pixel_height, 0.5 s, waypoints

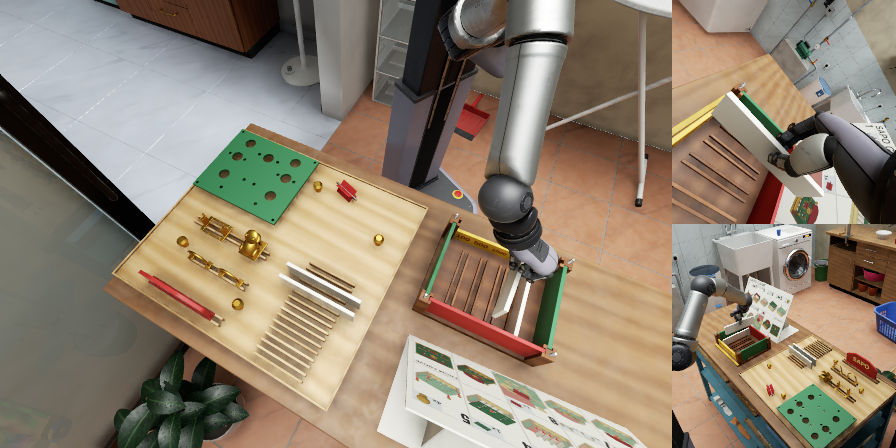R 319 582 224, 0 100 1, 85 0 -52, 3, tips 13 31 104, 19 46 105, 6 46 105, -9 35 47. Base. Camera 748, -2 88 48, 100 3 0

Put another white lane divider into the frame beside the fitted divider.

R521273135500492500497t502516494i499492496m499492496r500500501 B500500500
